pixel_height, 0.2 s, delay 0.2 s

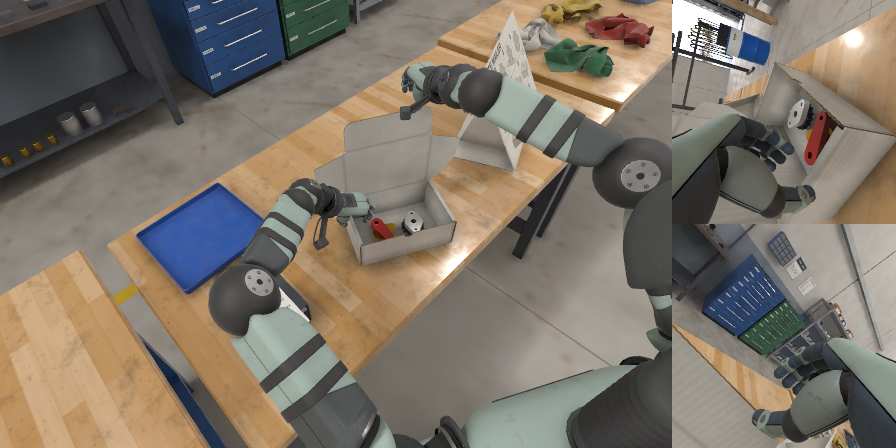R 125 477 743, -10 90 43, -23 -44 87, 36, tips 13 15 104, 18 64 105, 3 64 105, -11 64 102. L -5 704 605, -3 94 33, -96 7 -27, 35, tips 12 -16 104, 18 -64 105, 3 -64 105, -11 -64 103. Base. Camera 814, -5 76 65, 100 7 0

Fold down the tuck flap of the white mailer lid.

R409106314492500498492t500505500i500495500m500495500r500495500 L354226090500500500491t500495500i500506500m500505500r500506500 B500500500
